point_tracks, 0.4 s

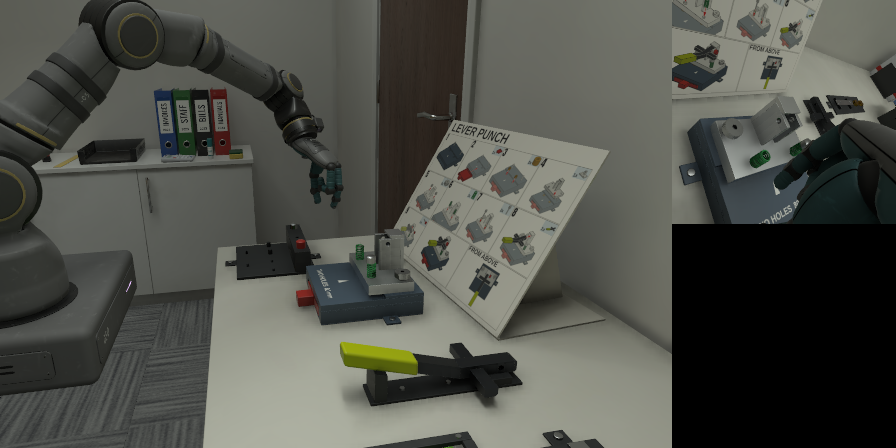R -19 -44 913, 1 96 29, 66 22 -72, 19, tips 13 17 105, 13 62 105, 6 36 62. Base. Camera 385, -1 -95 -31
0: (323.4, 132.7, 0.878)
1: (317.7, 197.1, 0.928)
2: (331.4, 201.0, 0.899)
3: (0.013, 0.017, 0.105)
4: (0.013, 0.062, 0.105)
5: (0.006, 0.036, 0.062)
base: (0.000, 0.000, 0.000)

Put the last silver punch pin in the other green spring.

0: (296.0, 126.3, 0.977)
1: (290.8, 185.0, 1.025)
2: (305.3, 187.6, 1.002)
